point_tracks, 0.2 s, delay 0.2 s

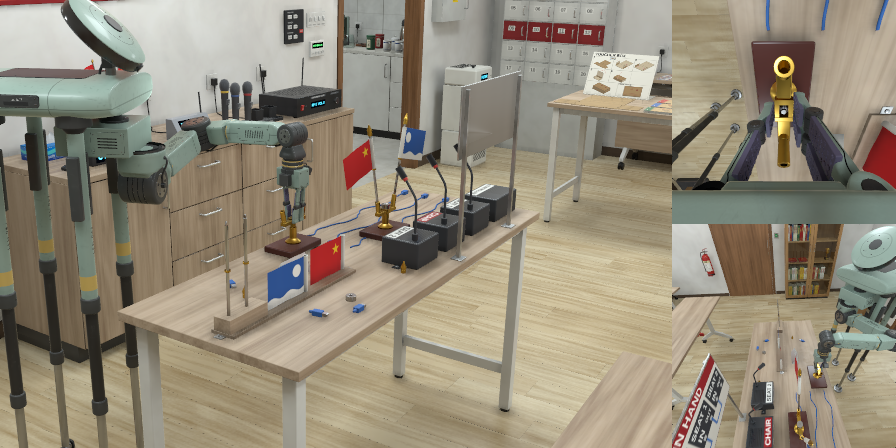R -129 -26 2483, -1 95 30, 83 17 -53, 22. Base. Camera 1625, 1 -95 -31
0: (291.8, 175.5, 2.447)
1: (286.4, 213.2, 2.495)
2: (297.8, 215.6, 2.472)
base: (0.000, 0.000, 0.000)

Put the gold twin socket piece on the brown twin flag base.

0: (291.1, 175.9, 2.446)
1: (287.4, 214.0, 2.490)
2: (295.3, 215.7, 2.474)
